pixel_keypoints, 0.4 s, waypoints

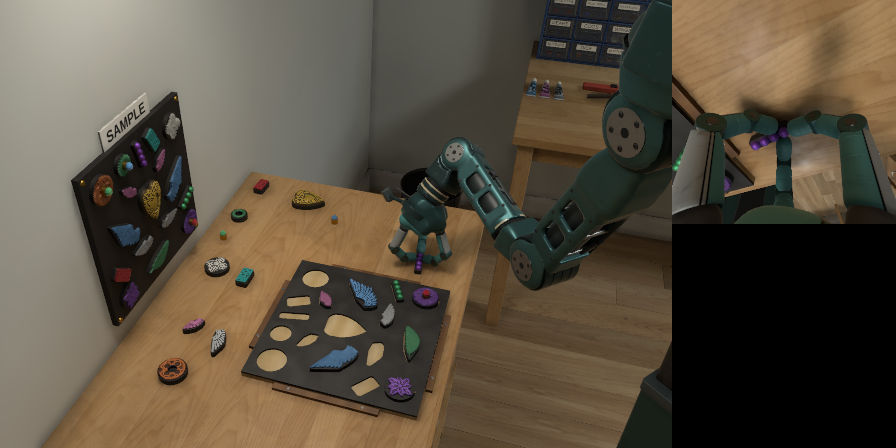R 173 72 1391, 0 79 61, 95 -20 25, 15, tips 0 -17 136, 12 7 135, -15 8 137. Base. Camera 906, 0 -79 -61

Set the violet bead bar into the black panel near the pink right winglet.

R585450479574522484583517482t500505497i497499498m507495495
